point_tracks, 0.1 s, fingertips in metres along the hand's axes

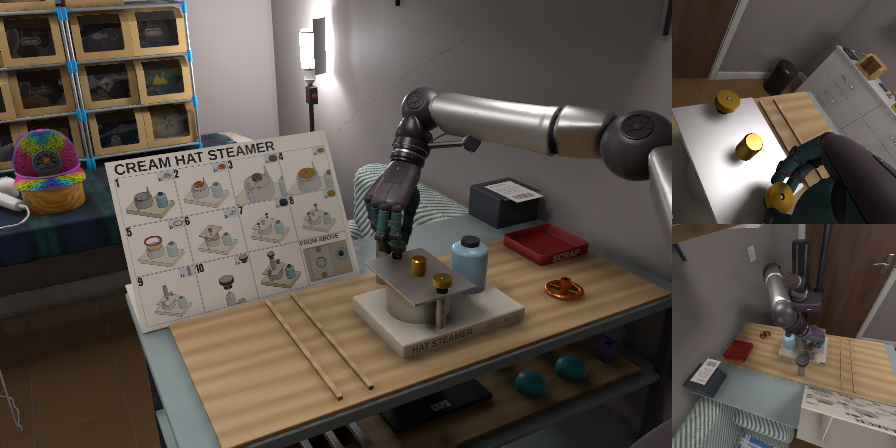R 107 34 1058, 2 91 40, -54 35 -76, 21, tips 16 29 124, 24 64 125, 6 65 125, -10 43 56, -22 42 51. Base. Camera 586, -2 -92 -40
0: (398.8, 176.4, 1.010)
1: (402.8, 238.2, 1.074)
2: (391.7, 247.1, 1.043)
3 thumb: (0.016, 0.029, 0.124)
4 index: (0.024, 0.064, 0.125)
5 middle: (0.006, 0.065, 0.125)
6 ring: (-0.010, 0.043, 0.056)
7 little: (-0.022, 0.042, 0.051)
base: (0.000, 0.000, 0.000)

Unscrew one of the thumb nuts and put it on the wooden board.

0: (398.7, 175.9, 1.011)
1: (401.1, 239.5, 1.069)
2: (394.1, 245.1, 1.049)
3 thumb: (0.015, 0.047, 0.118)
4 index: (0.023, 0.055, 0.123)
5 middle: (0.005, 0.057, 0.122)
7 little: (-0.021, 0.042, 0.051)
